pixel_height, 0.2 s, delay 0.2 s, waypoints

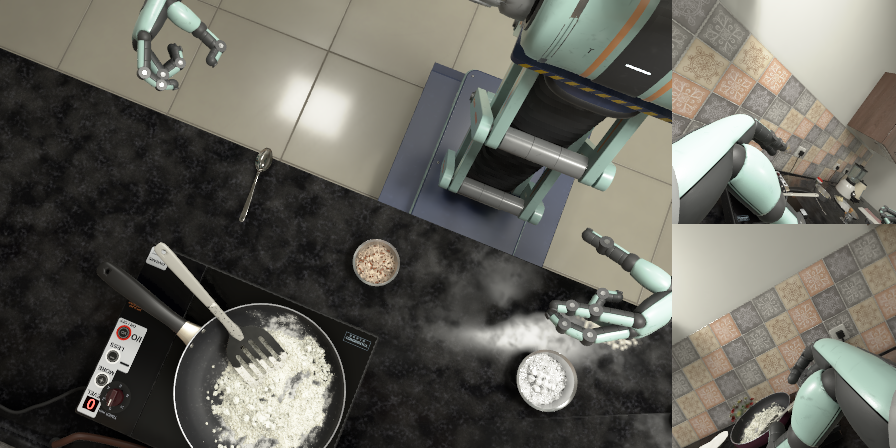R -187 814 333, 56 34 -75, -70 -28 -65, 32, tips 16 14 110, 16 78 109, 6 44 75, -10 41 67. L 283 756 66, -86 24 44, 49 24 84, 94, tips 15 8 124, 23 -99 126, 6 -102 125, -10 -40 66. Camera 1111, 0 99 17, 100 0 0

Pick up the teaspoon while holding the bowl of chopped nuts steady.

R202099267500469518482t502514497i501490498m500500500r500500500 L540273316500500499499t500500500i501497499m500500500r500501500
